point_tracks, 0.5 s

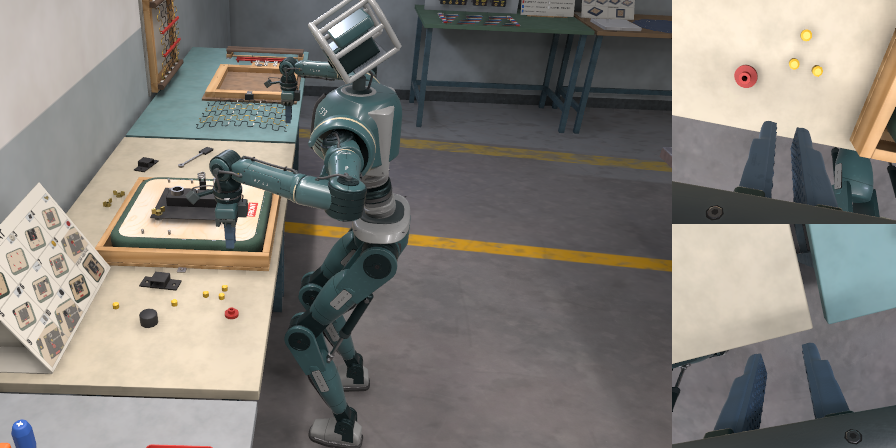R -188 -419 2533, -3 87 50, 4 -50 87, 31. L -263 42 1595, -3 86 51, 1 -51 86, 14. Base. Camera 1030, 4 -87 -50
0: (287.6, 88.0, 2.474)
1: (287.0, 119.7, 2.511)
2: (288.4, 115.2, 2.555)
10: (227.2, 197.7, 1.534)
11: (230.7, 236.4, 1.610)
12: (228.7, 243.6, 1.581)
base: (0.000, 0.000, 0.000)

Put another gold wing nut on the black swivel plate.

0: (287.7, 88.0, 2.473)
1: (287.0, 119.7, 2.511)
2: (288.4, 115.2, 2.555)
10: (227.0, 197.7, 1.534)
11: (230.6, 236.4, 1.610)
12: (228.6, 243.6, 1.581)
base: (0.000, -0.030, 0.323)
